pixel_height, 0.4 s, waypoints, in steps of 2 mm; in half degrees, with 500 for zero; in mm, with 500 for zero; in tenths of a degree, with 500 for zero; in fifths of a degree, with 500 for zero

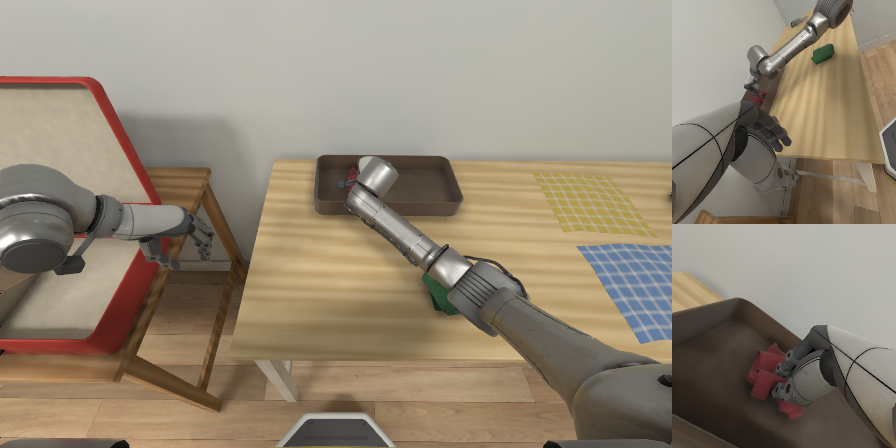R 86 612 671, 0 97 25, 1 -25 97, 5, tips 16 36 136, 26 55 136, 8 58 136, -12 52 131. L -284 465 301, 0 100 0, -83 0 -56, 36, tips 14 -24 135, 25 -77 136, 6 -77 135, -12 -77 131. Base. Head 0 50. Camera 1469, 0 77 64, 100 0 0

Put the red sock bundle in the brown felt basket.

R362185425498500500495t503522494i497488496m499494498r500500501 L188257502t500501499m500500500 B500500500
